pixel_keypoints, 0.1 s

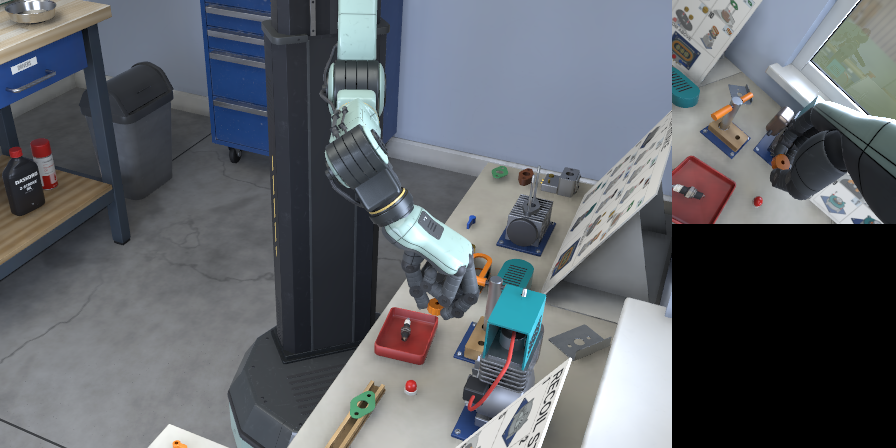R 149 116 1192, -1 85 53, 95 18 -27, 19, tips 20 38 148, 31 76 149, 8 76 149, -14 52 68. Camera 887, 0 -85 -53

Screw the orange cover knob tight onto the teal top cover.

R617473476601577474619579481t501512497i499494498m500495498r500500500
